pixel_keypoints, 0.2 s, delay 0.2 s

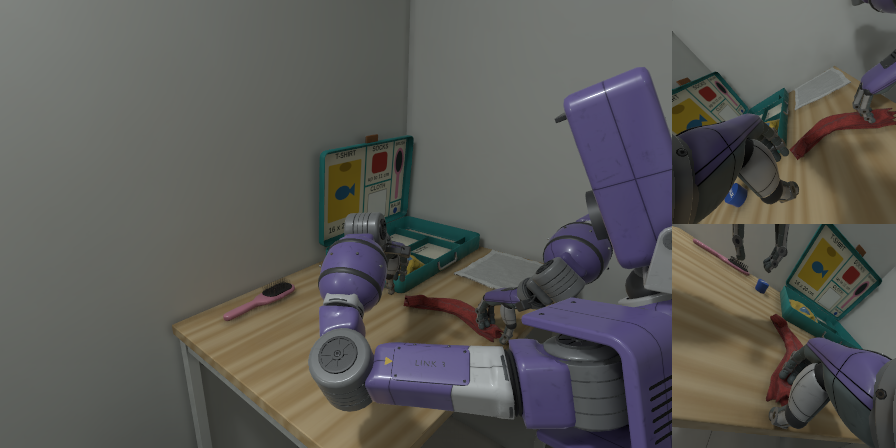R 362 247 982, -3 91 42, -45 -39 80, 43, tips 14 18 124, 21 76 125, 4 76 125, -13 76 122. L 140 137 996, 10 88 47, -46 46 -76, 39, tips 15 -20 124, 21 -74 125, 4 -74 125, -13 -75 122. Base. Camera 581, -2 -94 -33

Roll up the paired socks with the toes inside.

R664594504662668510646649499t502511499i499494499m500497499r500494500 L556520500553597497563574503t500500500i500501500m500500500r500500500 B500500500
